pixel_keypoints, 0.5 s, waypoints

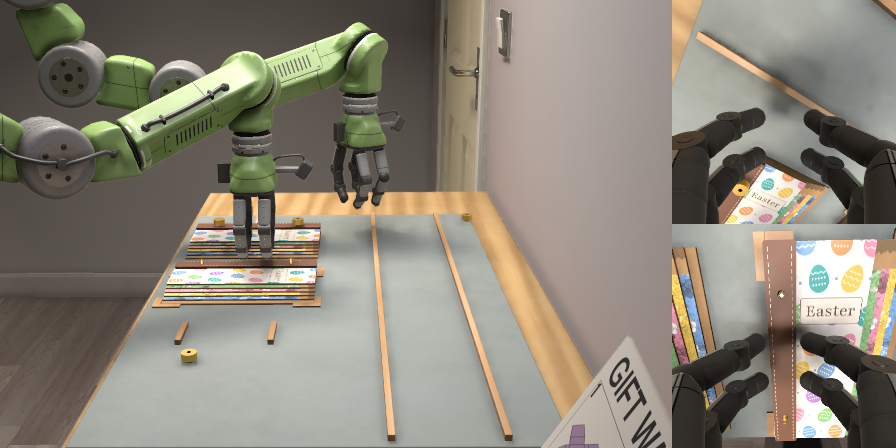R -124 35 1332, 1 95 30, -1 30 -95, 27, tips 18 -21 147, 18 21 146, -18 21 146, -18 -21 146. L 42 -49 1513, 1 95 30, 49 26 -83, 30, tips 18 23 147, 18 -23 147, -18 -23 147, -18 23 146. Base. Camera 1289, -1 -95 -30

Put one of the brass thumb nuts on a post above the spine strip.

R407441368415556377401576372t500498500i500502500m500502500r500498500 L523357500531462498514452501t500500500i500500500m500500500r500500500 B500500500
